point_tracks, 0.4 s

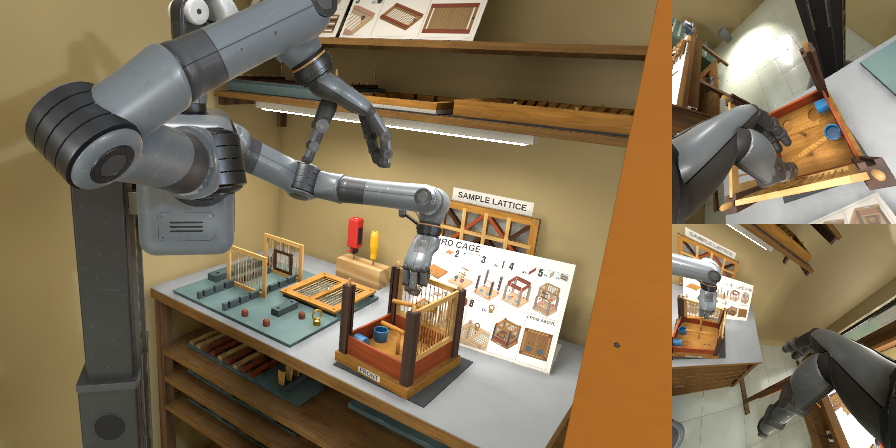R 14 -110 880, -6 96 29, 98 -1 22, 96, tips 17 -13 122, 29 106 123, 6 107 125, -18 107 121. L 209 159 1416, 12 84 52, 47 -51 72, 25, tips 17 -26 124, 25 -68 125, 6 -67 125, -13 -40 66. Camera 1588, 6 -96 -29
0: (348.2, 79.4, 0.846)
1: (308.3, 154.9, 0.867)
2: (377.7, 156.2, 0.893)
3: (0.017, -0.013, 0.122)
4: (0.029, 0.106, 0.123)
5: (0.006, 0.107, 0.125)
6: (-0.018, 0.107, 0.121)
10: (413.1, 245.9, 1.353)
11: (418.0, 278.6, 1.432)
12: (411.8, 288.8, 1.400)
13: (0.017, -0.026, 0.124)
14: (0.025, -0.068, 0.125)
15: (0.006, -0.067, 0.125)
16: (-0.013, -0.040, 0.066)

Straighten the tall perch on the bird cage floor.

0: (347.5, 79.1, 0.846)
1: (307.8, 154.5, 0.868)
2: (377.1, 155.8, 0.894)
4: (0.029, 0.106, 0.124)
10: (411.7, 251.8, 1.361)
11: (417.0, 283.9, 1.440)
12: (410.7, 294.4, 1.407)
14: (0.026, -0.068, 0.125)
15: (0.006, -0.068, 0.125)
16: (-0.013, -0.039, 0.066)
